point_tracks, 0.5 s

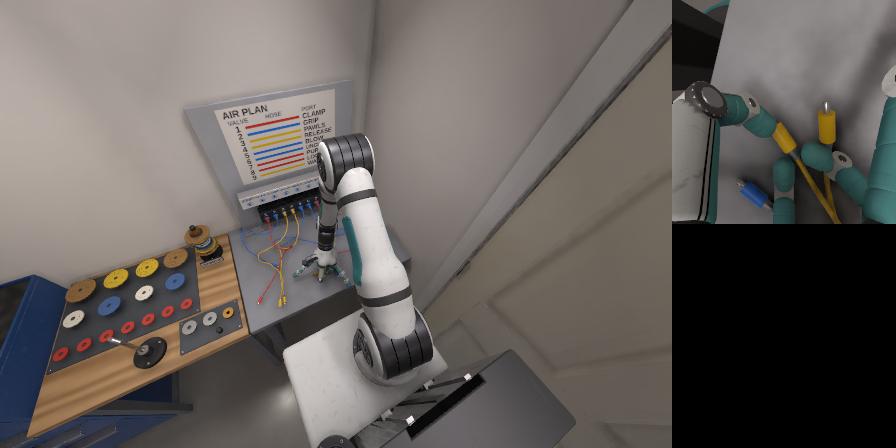R -53 223 948, -8 88 46, 16 -44 88, 30, tips 0 -23 133, 113 -37 129, 13 18 132, -14 19 133, -112 -37 129. Base. Camera 880, 0 -64 -77
0: (324.0, 252.3, 0.893)
1: (321.1, 279.7, 0.926)
2: (323.6, 271.9, 0.970)
3: (0.000, -0.023, 0.133)
4: (0.113, -0.037, 0.129)
5: (0.013, 0.018, 0.132)
6: (-0.014, 0.019, 0.133)
7: (-0.112, -0.037, 0.129)
base: (0.000, 0.000, 0.000)

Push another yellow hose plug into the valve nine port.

0: (323.9, 253.0, 0.895)
1: (321.9, 278.0, 0.941)
2: (322.9, 275.0, 0.958)
3: (0.000, -0.011, 0.131)
4: (0.107, -0.035, 0.134)
5: (0.006, 0.008, 0.131)
6: (-0.006, 0.009, 0.131)
7: (-0.107, -0.035, 0.134)
